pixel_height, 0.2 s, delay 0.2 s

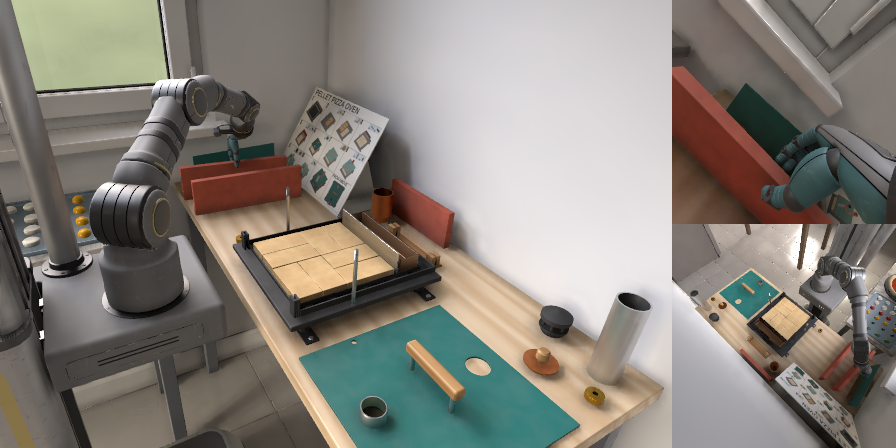R -282 500 1288, 0 100 0, -40 0 92, 29, tips 13 18 105, 17 60 106, 4 60 105. Base. Camera 601, 2 48 88, 100 -4 0

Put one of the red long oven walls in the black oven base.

R234162094500500500484t500508500i500490500m500493500 B500500500
